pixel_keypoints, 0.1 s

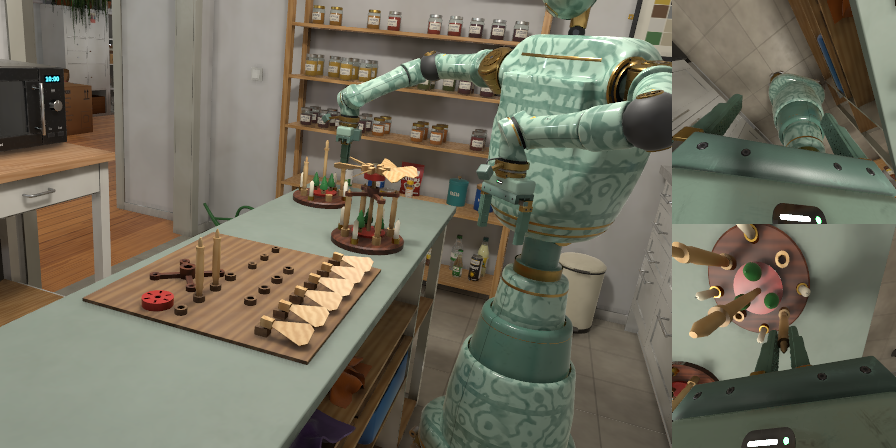R 28 -208 1873, -11 94 31, 27 -27 92, 15. L 353 12 1205, -9 95 31, -38 -31 87, 110. Base. Camera 504, 10 -95 -30

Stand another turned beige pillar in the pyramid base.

R511356501506409504509408499 L672426500 B500500500
